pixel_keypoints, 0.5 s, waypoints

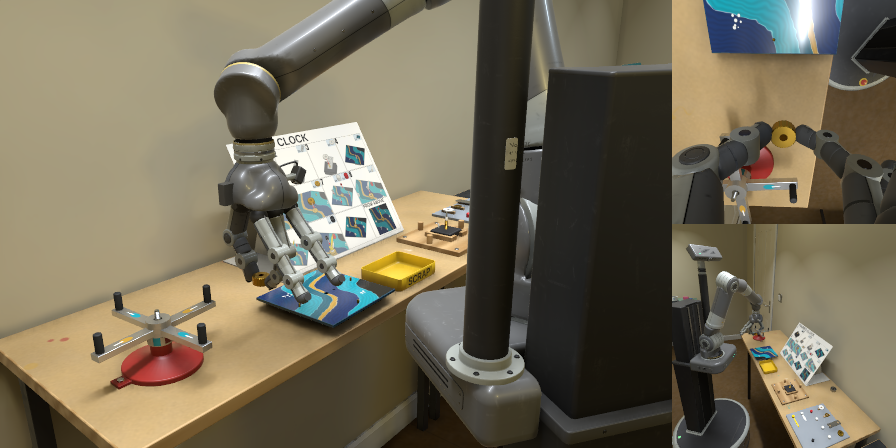R -114 74 888, 2 96 30, 75 18 -64, 22, tips 0 -24 175, 30 127 154, 0 21 177, -30 118 163. Base. Camera 1315, -2 -95 -30

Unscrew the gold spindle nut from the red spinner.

R409519553410620547419627556t500512496i500500500m500479492r500500499 B500500500
